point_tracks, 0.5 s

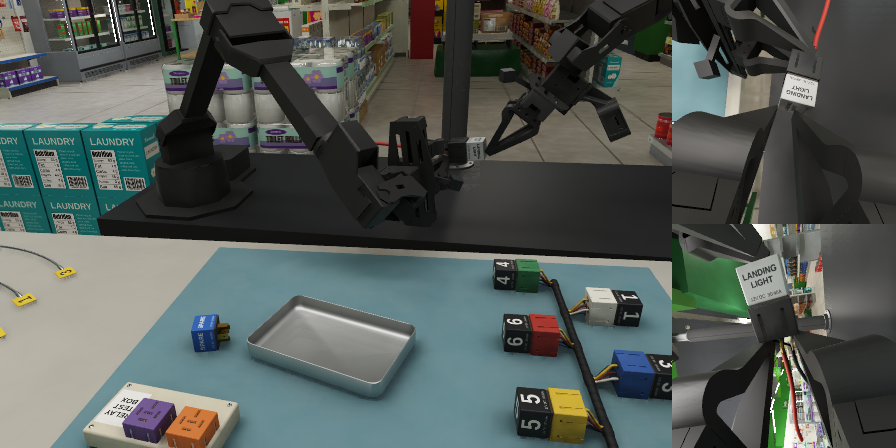R 157 -107 784, 54 -42 73, 18 90 39, 17. L 224 -107 747, -52 69 51, 38 -35 86, 15. Camera 1196, -4 -91 -41
0: (405.6, 180.2, 0.697)
1: (440.4, 138.2, 0.777)
2: (442.9, 162.4, 0.791)
10: (557.0, 76.2, 0.686)
11: (496.0, 143.9, 0.763)
12: (493.0, 149.7, 0.732)

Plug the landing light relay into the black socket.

0: (399.7, 179.1, 0.681)
1: (434.8, 145.6, 0.769)
2: (436.5, 164.0, 0.778)
10: (595.8, 54.0, 0.659)
11: (528.6, 124.4, 0.746)
12: (525.3, 133.4, 0.693)
